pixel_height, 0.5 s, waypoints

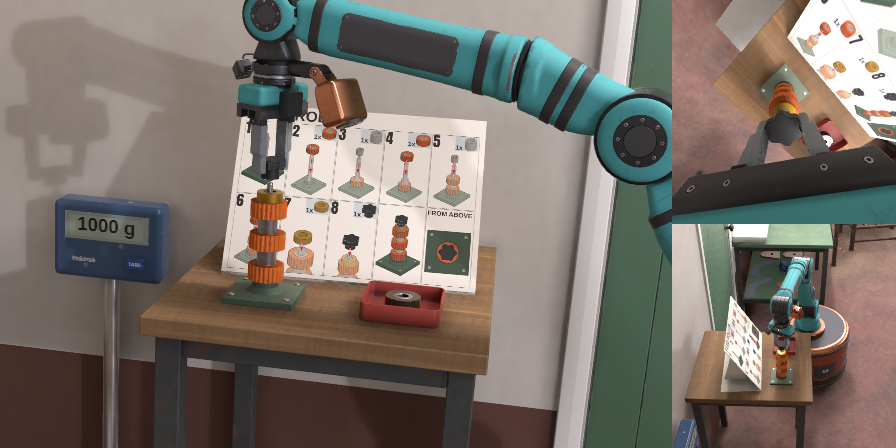R -80 316 1612, 0 100 0, 61 0 79, 42. Base. Camera 528, 2 24 97, 100 -6 0

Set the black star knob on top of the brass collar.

R269167206500500500490 B500500500
